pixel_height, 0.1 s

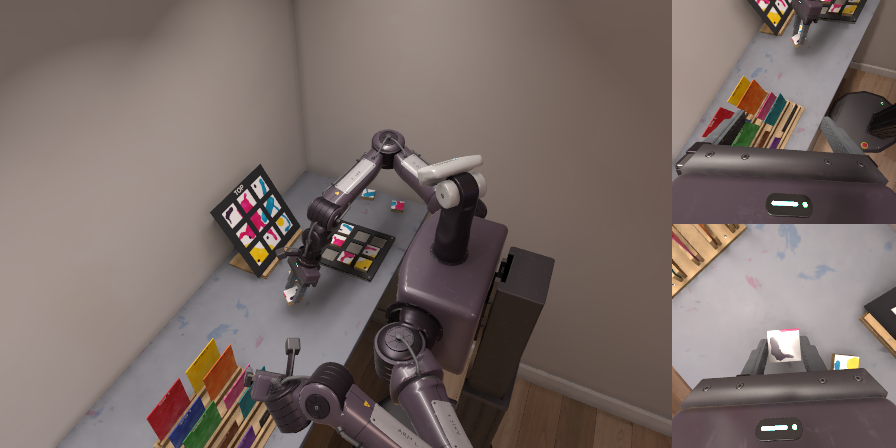R -154 1097 884, -38 91 -18, -43 0 90, 45. L -141 894 498, -23 73 64, 95 32 -2, 110. Base. Camera 1180, -2 68 73, 100 3 0

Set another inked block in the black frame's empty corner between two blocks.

R295285083500528500490 L277377286500500500500 B500500500
